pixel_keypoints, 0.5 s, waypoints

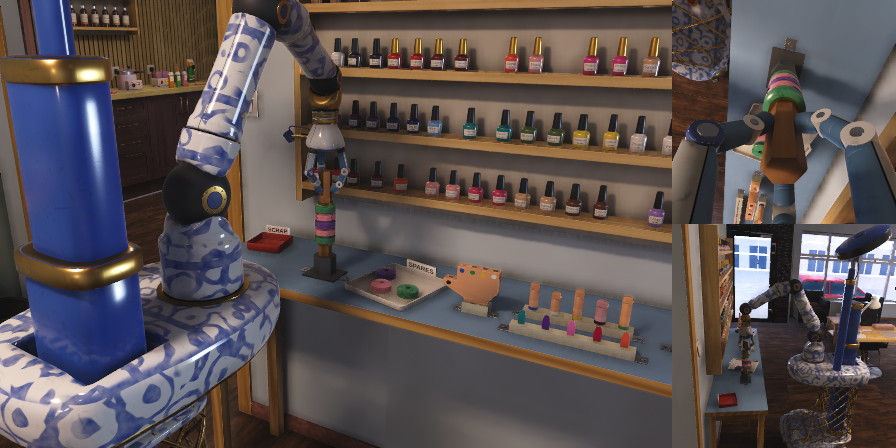R -26 -89 1378, -1 95 30, 73 -20 65, 21, tips 0 -18 145, 15 10 145, -17 10 146. Base. Camera 563, 0 -95 -31

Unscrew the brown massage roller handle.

R488368500490446499486441502t500527482i468480474m535480472 B500500500
